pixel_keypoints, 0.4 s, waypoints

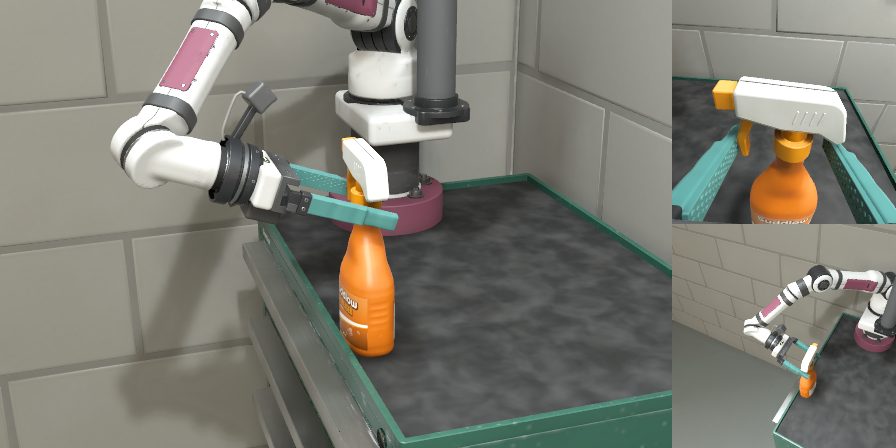R 38 -21 1034, 91 21 36, 27 37 -89, 80. Camera 1474, -2 -93 -36

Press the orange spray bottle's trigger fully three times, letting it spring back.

R431435494528459478545487512
